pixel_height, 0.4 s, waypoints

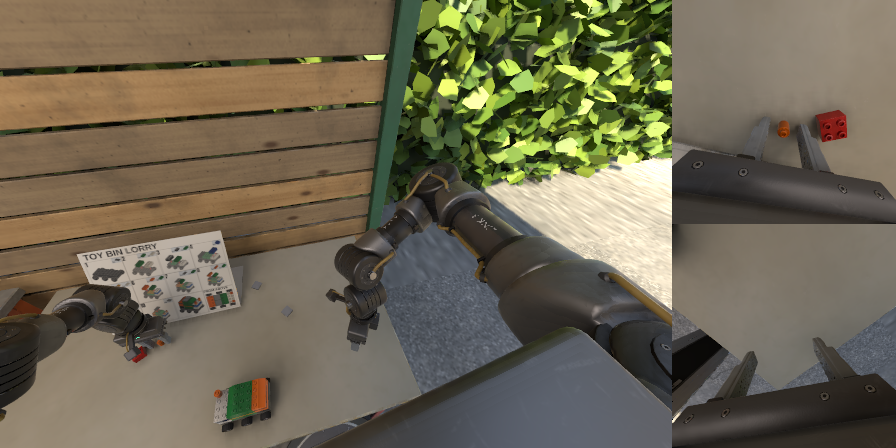R 64 664 246, 0 100 0, 27 0 96, 78. L -585 797 261, 0 100 0, -95 0 -30, 38. Base. Camera 815, 0 70 72, 100 0 0

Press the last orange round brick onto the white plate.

R357330151 L158341018500500500470 B500500500
